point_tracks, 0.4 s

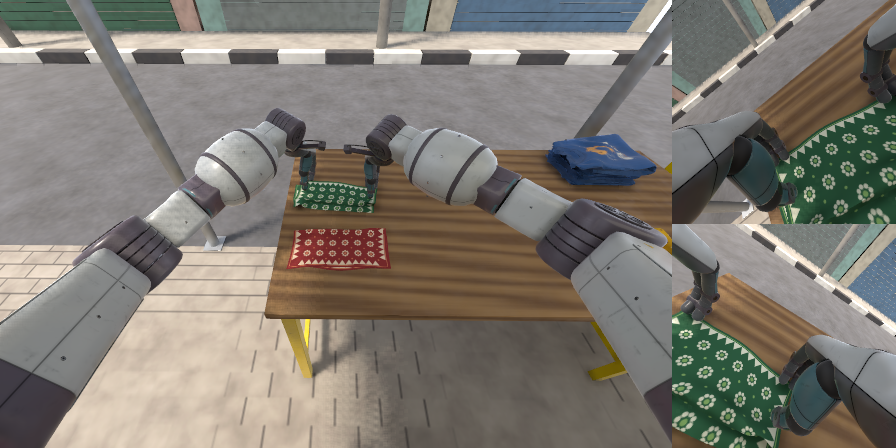R 117 -122 888, -1 76 64, 11 -64 76, 39, tips 21 28 153, 30 88 155, 6 88 154. L -101 -152 916, -3 76 65, -15 64 -75, 39, tips 21 -28 153, 30 -88 155, 6 -88 155. Base. Head 0 48. Camera 1414, 0 -67 -74
0: (373.3, 153.7, 0.810)
1: (369.5, 191.7, 0.865)
2: (369.6, 182.3, 0.910)
3: (0.021, 0.028, 0.153)
4: (0.030, 0.088, 0.155)
5: (0.006, 0.088, 0.154)
10: (304.4, 146.8, 0.838)
11: (304.0, 183.9, 0.894)
12: (307.9, 175.1, 0.939)
13: (0.021, -0.028, 0.153)
14: (0.030, -0.088, 0.155)
15: (0.006, -0.088, 0.155)
base: (0.000, 0.000, 0.000)
head: (0.001, 0.839)

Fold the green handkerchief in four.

0: (373.4, 154.0, 0.814)
1: (369.4, 192.0, 0.868)
2: (369.5, 182.7, 0.914)
10: (304.5, 147.5, 0.842)
11: (304.1, 184.4, 0.898)
12: (308.0, 175.6, 0.943)
15: (0.006, -0.088, 0.154)
head: (-0.002, 0.840)
